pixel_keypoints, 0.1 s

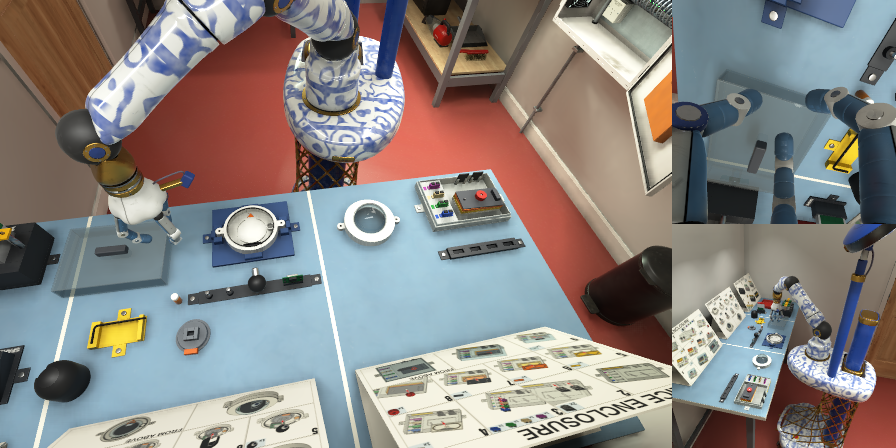R -352 15 673, -5 54 84, -2 84 -54, 42, tips 0 -29 147, 25 14 147, -25 15 147. Base. Camera 1542, 6 -55 -84

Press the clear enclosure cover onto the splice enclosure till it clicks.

R257463482295497487287539481t500500500i500500500m500500500 B500500500
